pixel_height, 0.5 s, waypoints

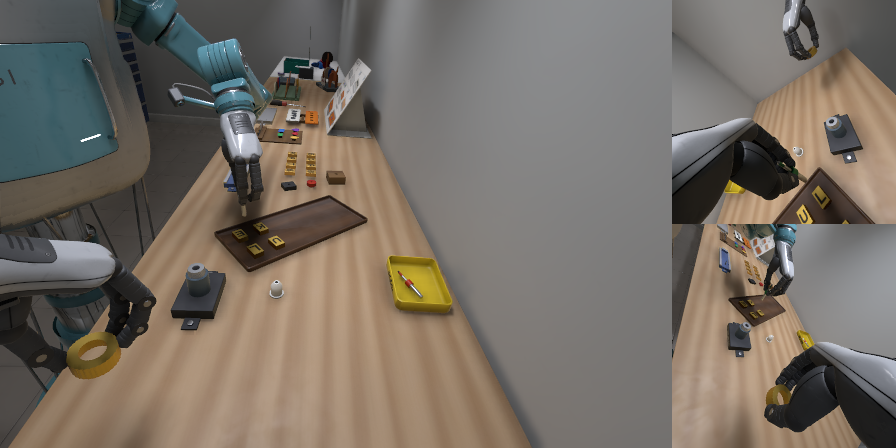R -198 267 191, 0 100 0, 69 0 73, 29, tips 16 24 124, 21 67 125, 4 70 125. L -139 279 516, 0 100 0, -54 0 84, 5, tips 14 -35 124, 21 -57 126, 4 -54 124. Base. Camera 423, 5 53 84, 100 -9 0

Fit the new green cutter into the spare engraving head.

R089341156500500500485t500514497i500494499m500492498 L191231134499518501495t503491497i499510496m500500500 B500500500
